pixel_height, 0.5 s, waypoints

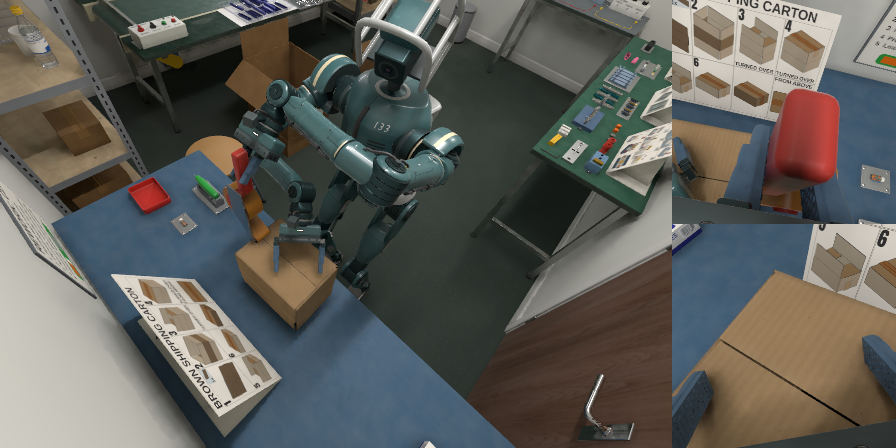R -11 816 403, 2 62 -79, -100 0 -3, 109. L -161 596 530, -45 69 -56, -75 4 66, 22. Base. Camera 1019, 9 82 56, 99 -11 0

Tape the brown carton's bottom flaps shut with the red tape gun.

R298264204504501500500 L244182420503500501479 B500500500
